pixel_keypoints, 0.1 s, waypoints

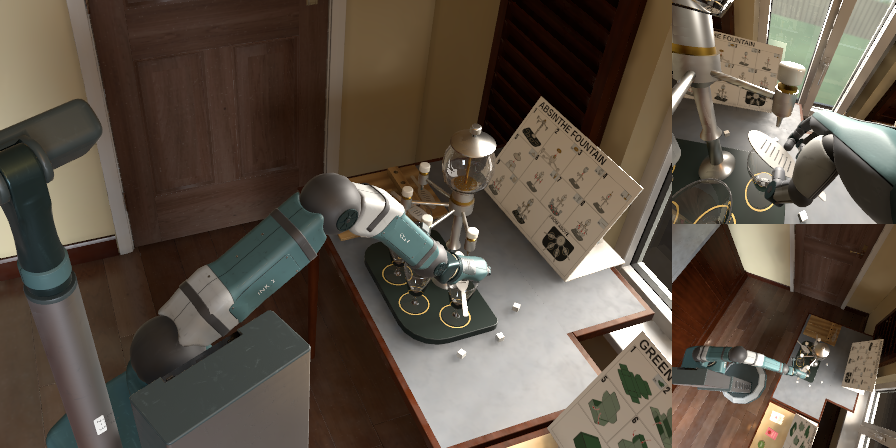R 279 120 1729, -6 34 94, 100 -3 8, 18, tips 16 24 107, 17 68 108, 6 45 63. Base. Camera 1415, 4 -74 -67

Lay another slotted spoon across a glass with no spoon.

R639550504622572505632572504t500509496i502490496m500500500 B500500500
